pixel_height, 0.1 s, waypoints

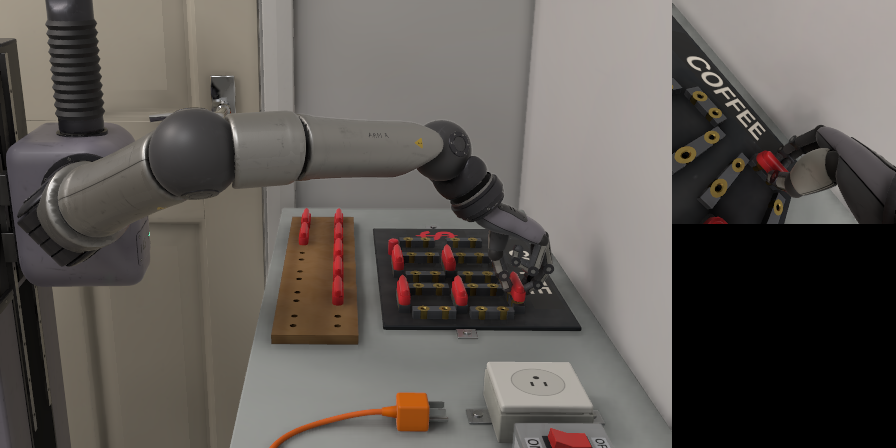R 226 402 937, 4 100 1, 100 -4 -1, 9, tips 12 29 104, 19 50 105, 5 51 105, -8 36 46. Base. Camera 426, 0 33 94, 100 0 0

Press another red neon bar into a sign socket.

R515288017499501501491t502518493i499490497m500491496r500499501 B500500500
